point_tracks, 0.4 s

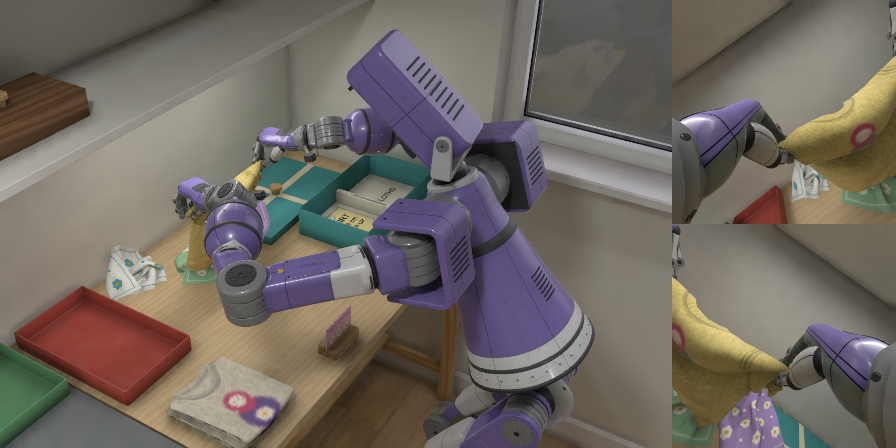R -196 -150 2064, -47 63 62, -81 -58 -3, 0, tips 16 39 125, 22 53 126, 3 46 125, -12 47 121. L -333 -30 1885, -36 53 77, 62 75 -23, 0, tips 15 -37 125, 21 -53 126, 4 -50 126, -13 -47 121. Base. Camera 1281, 0 -83 -55
0: (277.9, 130.7, 1.990)
1: (260.8, 166.1, 2.064)
2: (254.4, 161.5, 2.064)
3: (0.016, 0.039, 0.125)
4: (0.022, 0.053, 0.126)
5: (0.003, 0.046, 0.125)
6: (-0.012, 0.047, 0.121)
10: (203.1, 180.5, 1.793)
11: (193.6, 213.2, 1.883)
12: (188.6, 206.8, 1.888)
13: (0.015, -0.037, 0.125)
14: (0.021, -0.053, 0.126)
15: (0.004, -0.050, 0.126)
16: (-0.013, -0.047, 0.121)
base: (0.000, 0.000, 0.000)

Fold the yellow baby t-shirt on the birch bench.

0: (293.7, 156.5, 1.997)
1: (282.7, 194.4, 2.070)
2: (275.9, 190.6, 2.071)
3: (0.019, 0.076, 0.107)
4: (0.018, 0.030, 0.115)
5: (0.006, 0.037, 0.120)
10: (223.7, 207.4, 1.805)
11: (218.1, 244.2, 1.888)
12: (212.8, 238.4, 1.895)
13: (0.019, -0.074, 0.108)
14: (0.019, -0.029, 0.115)
15: (0.005, -0.040, 0.120)
